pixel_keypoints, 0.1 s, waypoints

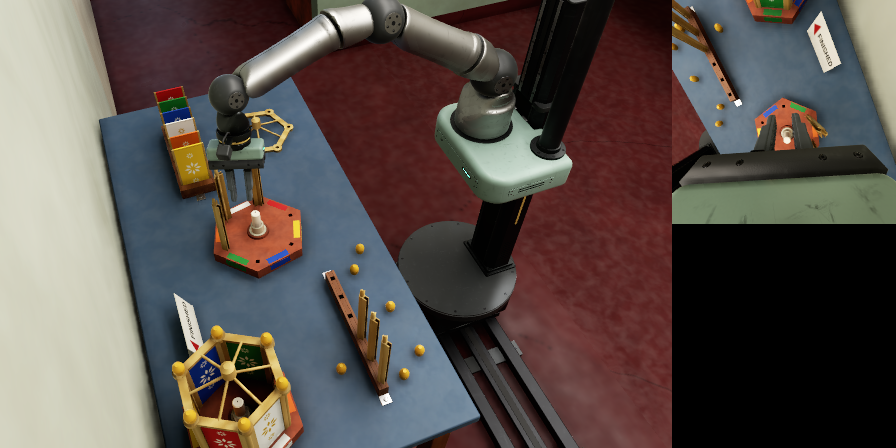R -200 -63 1279, 2 83 56, -100 3 0, 22. Camera 1202, 0 -64 -76

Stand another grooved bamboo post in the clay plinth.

R434406466448481470429482470
